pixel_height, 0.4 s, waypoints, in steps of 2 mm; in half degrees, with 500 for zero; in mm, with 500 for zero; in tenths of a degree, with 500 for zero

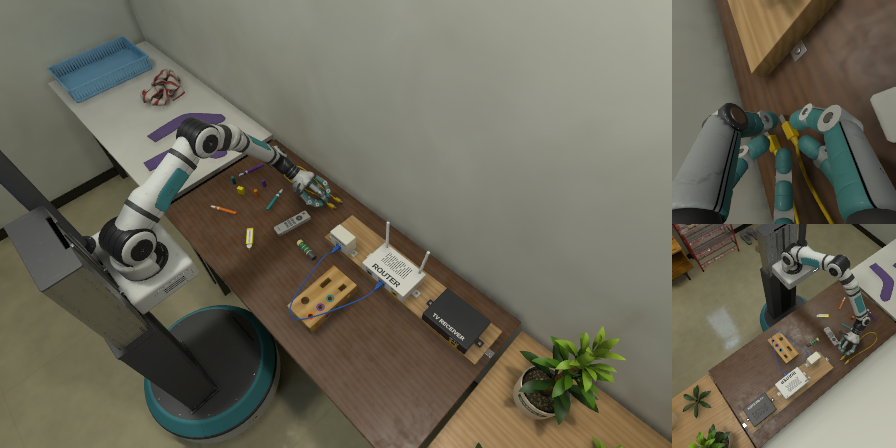R -112 1233 1057, 70 63 -34, -35 71 62, 31, tips 0 -23 147, 22 -7 147, 14 19 146, -14 19 146, -22 -7 146. Base. Camera 2049, -4 80 60, 100 5 0

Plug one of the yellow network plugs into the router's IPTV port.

R327204397500499500501t500499499i501500499m500500500r500500500l499500500 B500500500
